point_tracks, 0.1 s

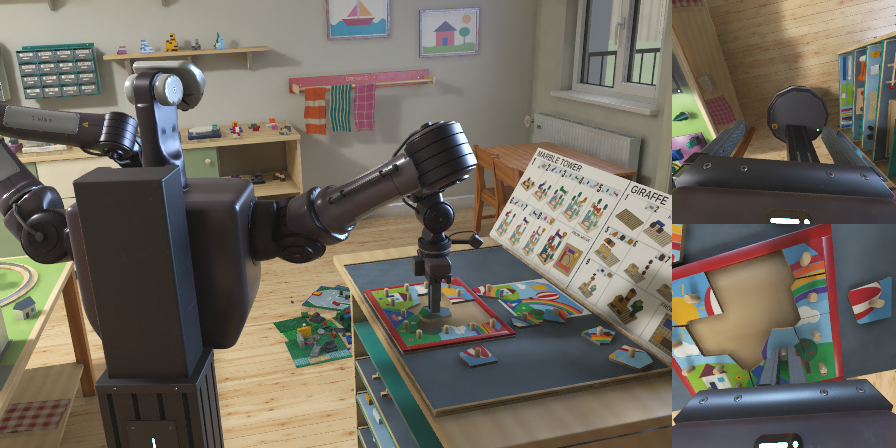R 213 176 1344, 5 95 32, 7 32 -95, 11. L -416 45 1375, 4 95 32, 100 -3 -6, 110. Base. Camera 667, -4 -95 -32
0: (433.4, 252.6, 1.306)
1: (431.7, 301.0, 1.359)
2: (434.8, 307.2, 1.330)
10: (139.9, 191.4, 1.336)
11: (176.4, 242.8, 1.371)
12: (119.1, 244.2, 1.379)
base: (0.000, 0.000, 0.000)

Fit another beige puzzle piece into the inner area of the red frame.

0: (433.7, 256.5, 1.309)
1: (432.4, 305.8, 1.357)
2: (434.4, 309.8, 1.338)
10: (140.1, 191.4, 1.337)
11: (176.7, 242.8, 1.371)
12: (119.3, 244.1, 1.379)
